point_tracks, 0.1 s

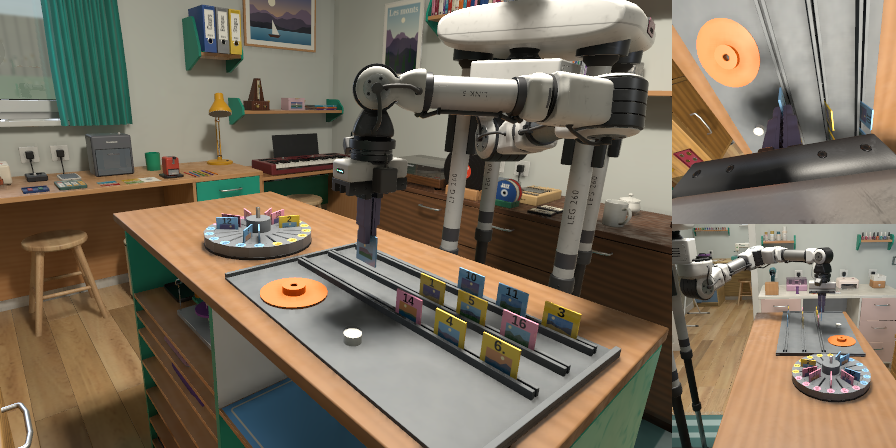R 50 17 686, -3 96 29, 83 -13 54, 2. Base. Camera 336, 2 -96 -29
0: (370.4, 158.8, 0.652)
1: (360.7, 234.9, 0.680)
2: (371.6, 232.9, 0.692)
base: (0.000, 0.000, 0.000)

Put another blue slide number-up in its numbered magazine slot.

0: (346.1, 141.9, 0.676)
1: (337.7, 215.7, 0.707)
2: (348.7, 214.7, 0.715)
